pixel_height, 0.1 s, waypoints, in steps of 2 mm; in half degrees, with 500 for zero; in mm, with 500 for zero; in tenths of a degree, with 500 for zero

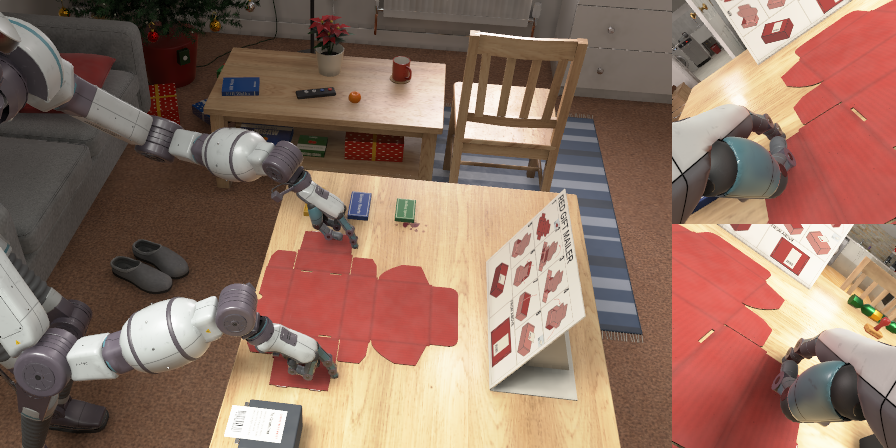R -61 1381 1107, 1 100 0, 99 -1 -13, 0, tips 44 96 117, 40 138 149, 7 50 80. L -2 1381 1581, 1 100 -1, -99 1 13, 0, tips 44 -96 117, 40 -138 149, 7 -50 80. Base. Camera 2161, 1 64 76, 100 -2 0

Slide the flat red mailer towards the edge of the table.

R264373389500501502500t500501500i499496502m500500500 L298234389502501501500t501499500i499504502m500500500 B500500500
